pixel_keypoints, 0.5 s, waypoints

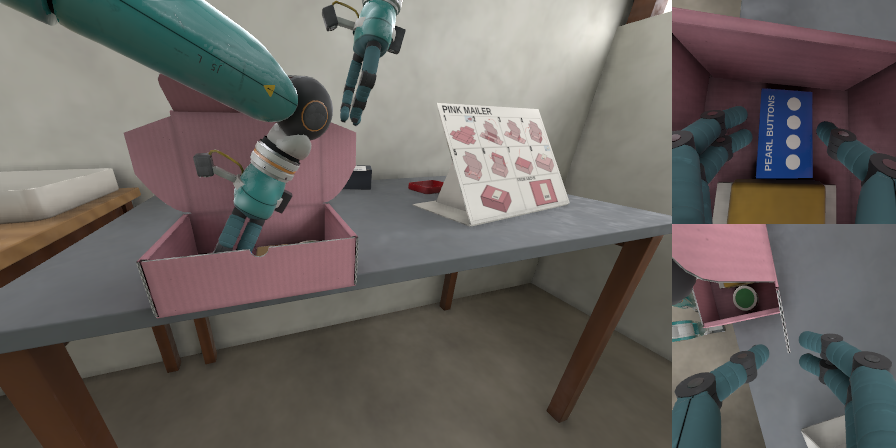R 30 -188 412, -25 92 31, -11 -34 93, 27, tips 0 -22 146, 12 21 147, -12 22 147. L -167 48 358, -54 81 24, -27 -44 86, 60, tips 0 39 146, 12 -41 146, -12 -37 147. Base. Camera 202, 0 -93 -36

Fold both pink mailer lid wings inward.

R538210500519331506514335495t500500500i500500500m500500500 L422424470387510476380552487t500500500i500503500m500500500 B500500500
